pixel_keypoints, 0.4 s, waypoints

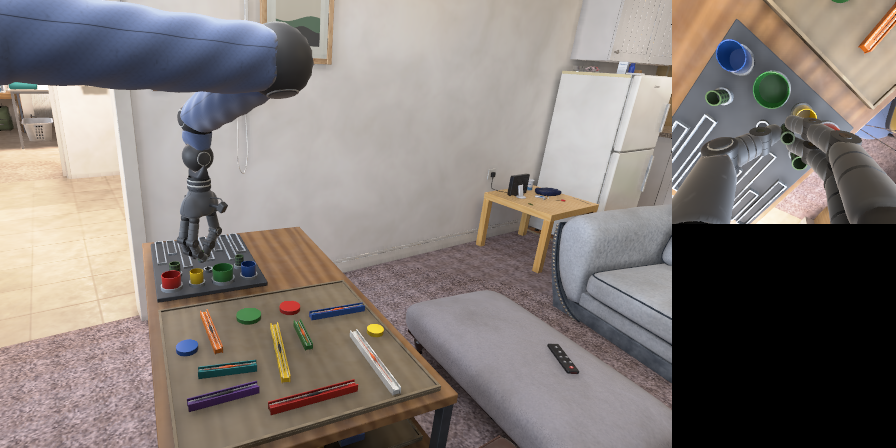R -366 75 1211, -6 94 34, -48 27 -83, 4, tips 0 -14 176, 15 11 178, -15 14 178. Base. Camera 616, 5 -93 -35

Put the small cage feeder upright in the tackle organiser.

R370483541375541538371544544t500507497i500495498m500494497 B500500501
